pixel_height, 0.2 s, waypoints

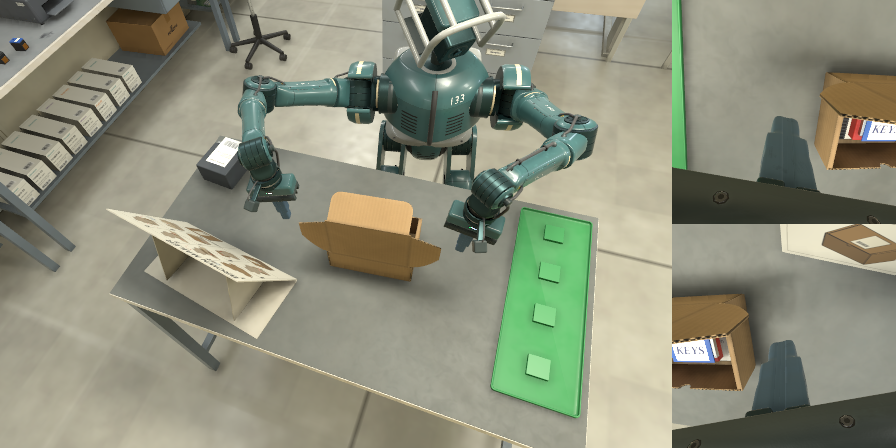R -209 861 620, 13 99 -7, -98 14 11, 0. L 208 862 503, -13 99 0, -91 -12 41, 0. Base. Camera 1059, -8 83 56, 100 9 0

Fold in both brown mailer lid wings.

R282222201497501499501 L458254200498498502500 B500500500
